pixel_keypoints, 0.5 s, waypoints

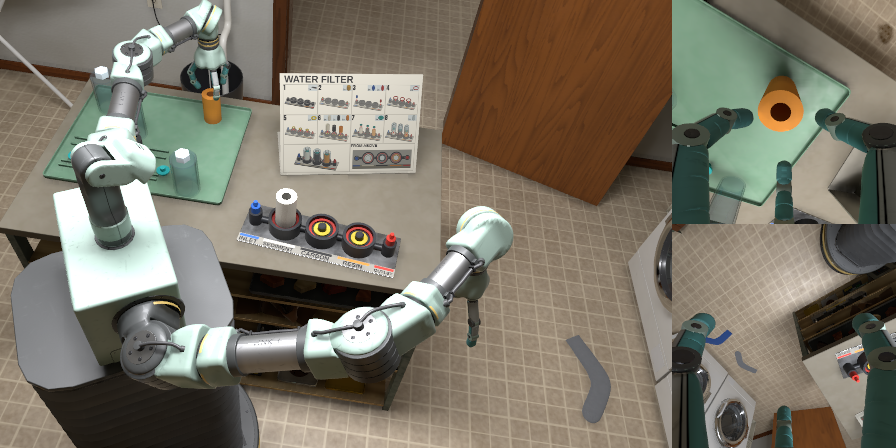R 229 164 1185, -9 62 78, -39 -74 55, 142, tips 0 -82 147, 71 41 147, -71 41 147. L -377 -418 1811, -9 63 77, 62 -57 54, 72, tips 0 44 146, 38 -22 146, -38 -22 147. Base. Camera 1321, 9 -62 -78

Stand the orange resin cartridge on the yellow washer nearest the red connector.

R628570500 L371246510386284511362306509t500500500i500500500m500500500 B500500500
